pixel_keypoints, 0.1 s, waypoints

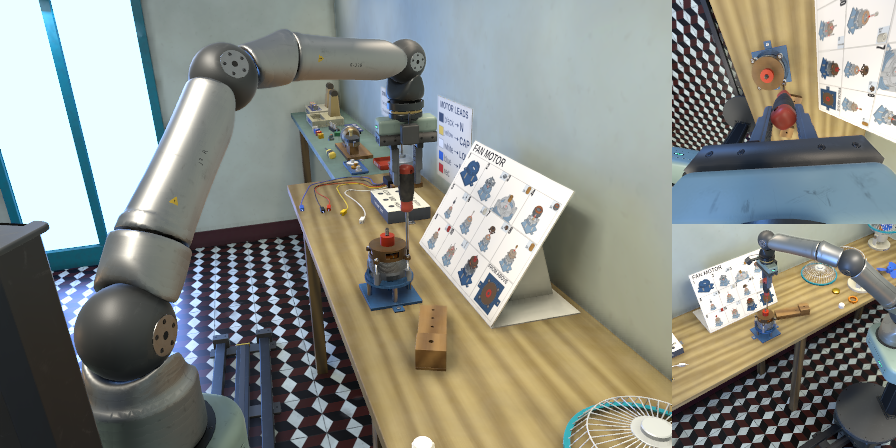R 140 -92 1087, 6 93 37, 99 -9 7, 31. Base. Camera 610, -7 -92 -38

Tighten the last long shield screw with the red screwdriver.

R568337499560428501579426498 B500500500
